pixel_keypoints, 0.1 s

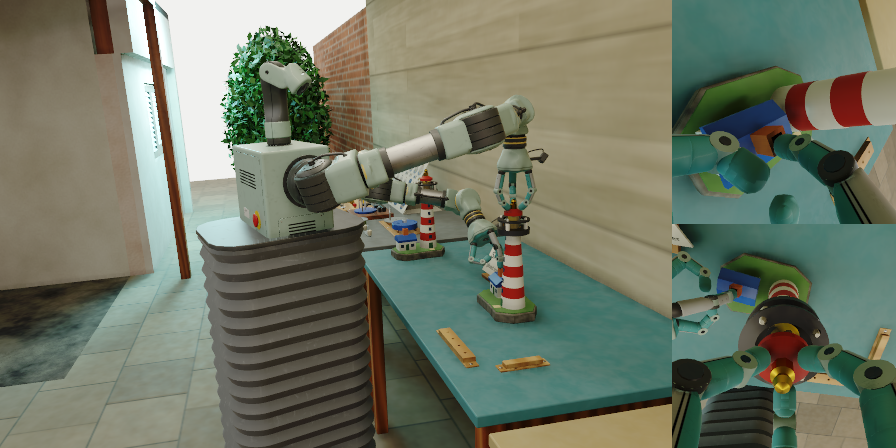R 474 -53 1472, 6 97 23, -21 24 -95, 24, tips 0 -20 147, 18 10 147, -17 11 147. L 476 117 1612, 30 79 -54, 17 -60 -78, 9, tips 0 0 147, 16 -10 108, -16 -9 109. Base. Camera 643, -7 -97 -23

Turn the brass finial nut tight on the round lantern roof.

R676402500671467497680470503t500501500i499499500m501500500 L643515501663558500658568504t500491495i500500500m500500500 B500500500
